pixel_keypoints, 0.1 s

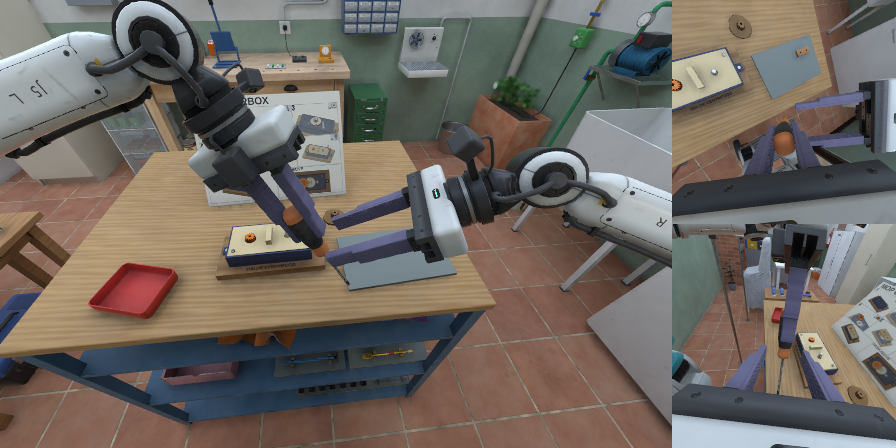R 5 23 392, -86 29 43, 12 -70 71, 64. L -44 8 390, 44 67 60, 89 -24 -39, 29. Camera 1371, 0 -71 -70

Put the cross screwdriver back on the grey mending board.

R560494532483559531491498526 L421412499476504513465509485
